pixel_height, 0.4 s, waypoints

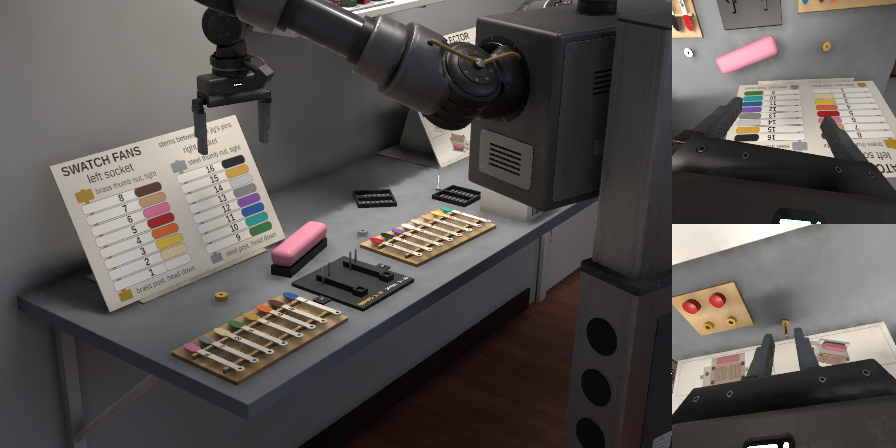R 399 679 2291, -17 98 13, -62 0 -79, 28. L -179 504 1640, 0 100 0, -83 0 -56, 110. Base. Camera 743, 0 37 93, 100 0 0

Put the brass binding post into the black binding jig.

R492144028 L233140239 B500500500
